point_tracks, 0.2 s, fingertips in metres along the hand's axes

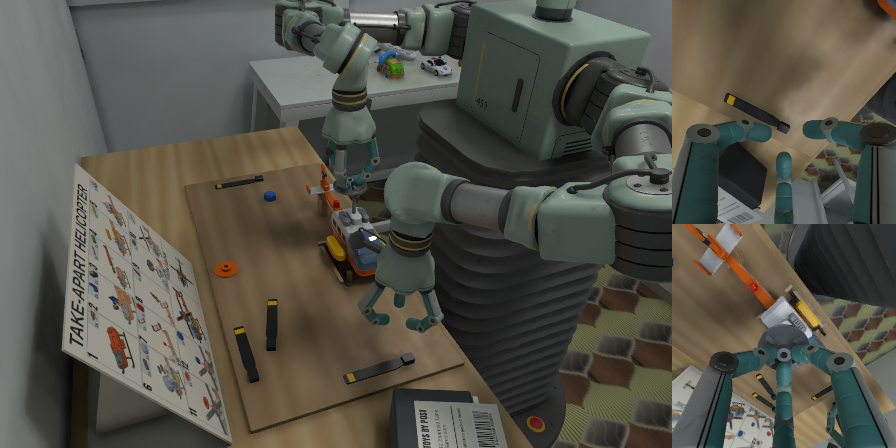R 24 -83 967, 1 81 59, 63 45 -63, 15, tips 0 -17 146, 14 9 146, -10 6 144. L 98 152 821, -4 82 57, 16 -56 81, 36, tips 0 31 134, 20 -12 132, -21 -12 133. Base. Camera 686, 2 -81 -58
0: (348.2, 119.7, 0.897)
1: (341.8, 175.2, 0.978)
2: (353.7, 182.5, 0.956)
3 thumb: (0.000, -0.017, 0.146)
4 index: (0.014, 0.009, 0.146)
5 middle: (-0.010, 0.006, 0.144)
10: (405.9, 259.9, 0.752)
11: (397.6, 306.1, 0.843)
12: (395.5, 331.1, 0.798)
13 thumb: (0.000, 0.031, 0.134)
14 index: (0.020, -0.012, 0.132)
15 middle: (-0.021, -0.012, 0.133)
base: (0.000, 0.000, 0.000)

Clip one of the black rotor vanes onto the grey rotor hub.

0: (354.5, 127.7, 0.903)
1: (350.5, 183.6, 0.980)
2: (357.3, 188.0, 0.967)
3 thumb: (0.000, -0.015, 0.145)
4 index: (0.012, 0.004, 0.144)
10: (406.8, 267.5, 0.753)
11: (397.6, 314.2, 0.842)
12: (395.8, 336.4, 0.802)
13 thumb: (0.000, 0.025, 0.132)
14 index: (0.018, -0.011, 0.133)
15 middle: (-0.018, -0.010, 0.133)
